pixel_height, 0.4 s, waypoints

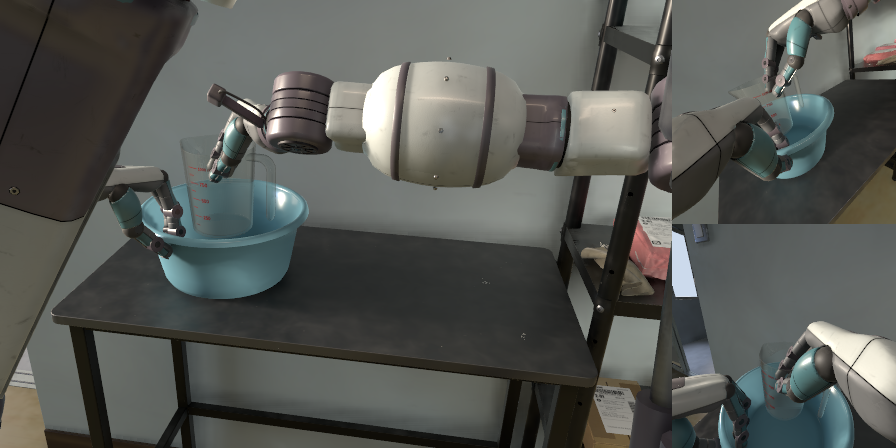R -174 300 878, -55 79 28, 2 -32 95, 0, tips 22 47 153, 29 64 155, 6 68 154. L -246 400 814, 37 92 12, -45 29 -84, 0, tips 21 -45 152, 29 -64 154, 5 -67 154. Camera 502, 1 41 91, 100 -2 0

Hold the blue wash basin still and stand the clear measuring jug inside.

R221201143501500500501t501517494i499487495m500497499 L168241103500500500501t502484495i500512495m500506498
